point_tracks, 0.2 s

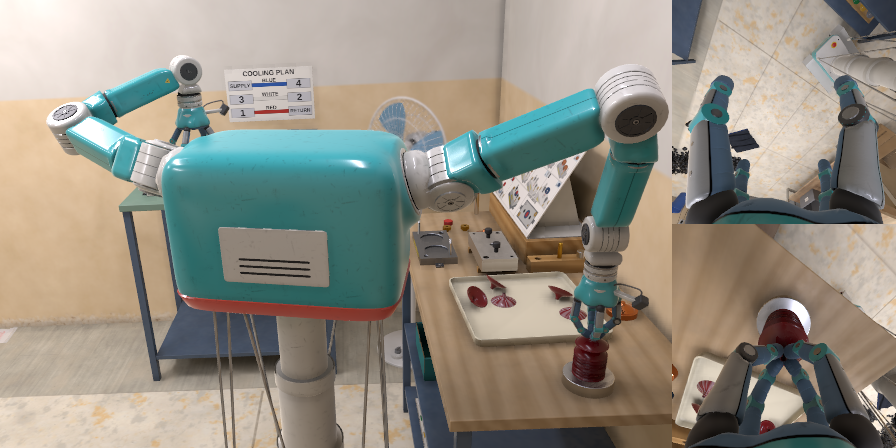R 512 217 1227, 5 93 36, -98 -3 21, 6, tips 0 -10 122, 9 0 121, 0 9 121, -10 0 121. L -351 -171 1561, 5 93 37, 98 4 -21, 126, tips 0 73 123, 73 0 123, 0 -73 123, -73 0 123. Base. Camera 796, -5 -93 -37
0: (598.5, 278.0, 1.184)
1: (599.1, 332.6, 1.224)
2: (585.1, 331.7, 1.230)
3: (0.000, -0.010, 0.122)
4: (0.009, 0.000, 0.121)
5: (0.000, 0.009, 0.121)
6: (-0.010, 0.000, 0.121)
10: (189.8, 108.0, 1.517)
11: (223.2, 155.6, 1.545)
12: (169.5, 154.9, 1.576)
13: (0.000, 0.073, 0.123)
14: (0.073, 0.000, 0.123)
15: (0.000, -0.073, 0.123)
16: (-0.073, 0.000, 0.123)
base: (0.000, 0.000, 0.000)

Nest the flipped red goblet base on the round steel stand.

0: (597.7, 283.2, 1.187)
1: (596.7, 337.4, 1.229)
2: (586.0, 336.7, 1.233)
3: (0.000, -0.009, 0.122)
4: (0.008, 0.000, 0.120)
5: (0.000, 0.007, 0.120)
6: (-0.008, 0.000, 0.121)
10: (189.8, 108.0, 1.517)
11: (223.2, 155.6, 1.545)
12: (169.6, 154.9, 1.576)
